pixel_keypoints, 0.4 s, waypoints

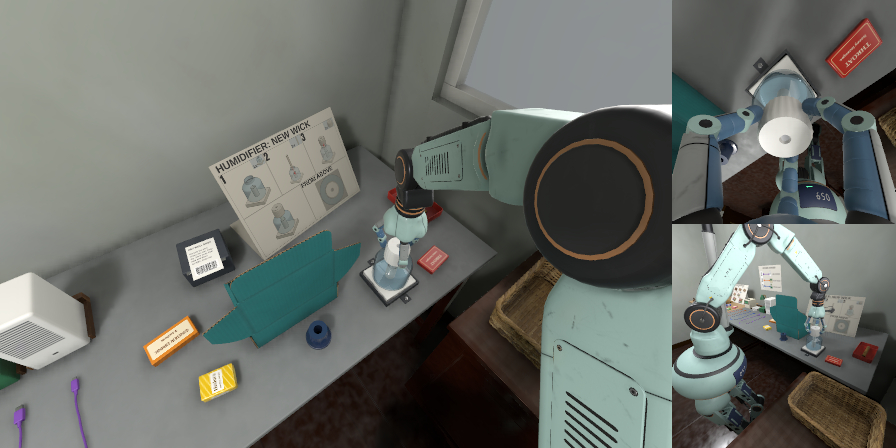R 148 64 697, 0 65 76, 80 45 -38, 55, tips 0 -35 146, 35 11 146, -24 26 145. Base. Head 17 50. Camera 720, 0 -64 -77

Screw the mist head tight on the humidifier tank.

R573468443541507461584539440t500482501i511515500m477503501 B500500500
